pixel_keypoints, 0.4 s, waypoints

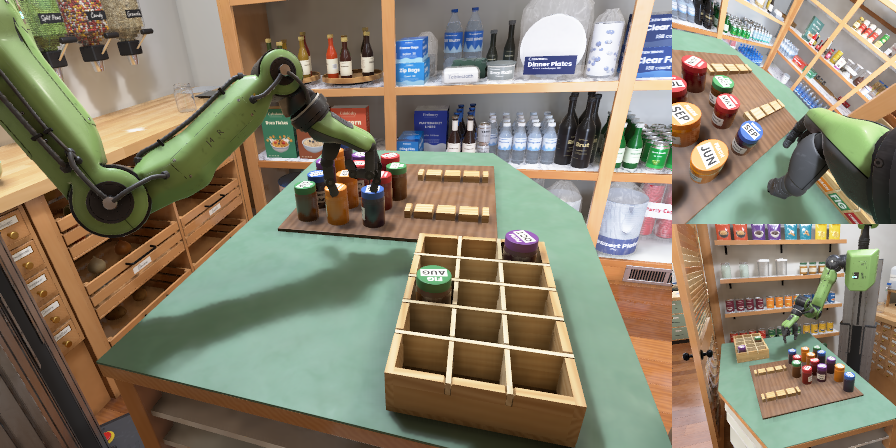R 31 -64 719, 9 88 46, 99 -10 1, 35, tips 15 12 124, 15 81 126, 6 44 74, -10 41 66. Base. Camera 1293, -8 -88 -46

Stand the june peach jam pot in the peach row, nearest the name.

R492332618483430598512421620t500500500i500500500m500500500r500500499 B500500500
